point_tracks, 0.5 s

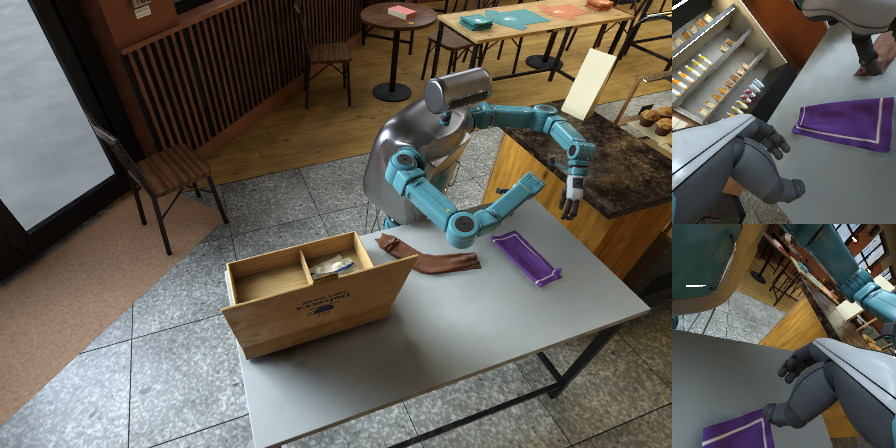R 658 -61 1503, 2 71 71, 39 -66 65, 44, tips 15 18 124, 21 76 125, 4 76 125. L 839 -46 1478, 0 74 67, 17 -66 73, 44, tips 15 -18 124, 21 -77 125, 4 -76 125. Base. Camera 1162, -2 -71 -70
0: (520.1, 182.0, 1.418)
1: (509.2, 212.3, 1.482)
2: (511.0, 201.6, 1.524)
3: (0.015, 0.018, 0.124)
4: (0.021, 0.076, 0.125)
5: (0.004, 0.076, 0.125)
10: (575.4, 184.3, 1.398)
11: (560.2, 205.1, 1.501)
12: (564.5, 216.1, 1.454)
13: (0.015, -0.018, 0.124)
14: (0.021, -0.077, 0.125)
15: (0.004, -0.076, 0.125)
base: (0.000, 0.000, 0.000)

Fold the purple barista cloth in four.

0: (522.1, 197.0, 1.378)
1: (514.2, 228.0, 1.441)
2: (509.3, 215.7, 1.486)
3: (0.015, 0.017, 0.124)
10: (566.2, 196.0, 1.384)
11: (549.0, 215.0, 1.490)
12: (558.2, 227.0, 1.445)
